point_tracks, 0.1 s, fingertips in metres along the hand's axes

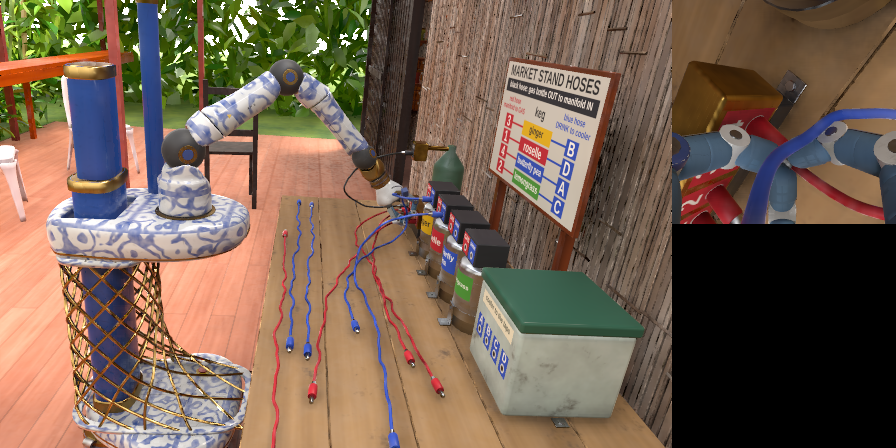R 225 -9 1606, 56 76 33, -83 54 16, 7, tips 0 -11 129, 10 5 132, -11 5 132. Base. Camera 606, 7 -93 -36
0: (386.3, 190.3, 1.567)
1: (410.0, 217.8, 1.604)
2: (402.8, 222.4, 1.609)
3 thumb: (0.000, -0.011, 0.129)
4 index: (0.010, 0.005, 0.132)
5 middle: (-0.011, 0.005, 0.132)
base: (0.000, 0.000, 0.000)

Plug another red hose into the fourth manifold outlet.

0: (385.1, 190.5, 1.565)
1: (412.6, 215.6, 1.600)
2: (397.8, 225.0, 1.609)
3 thumb: (0.000, -0.028, 0.134)
4 index: (0.022, 0.014, 0.132)
5 middle: (-0.022, 0.013, 0.132)
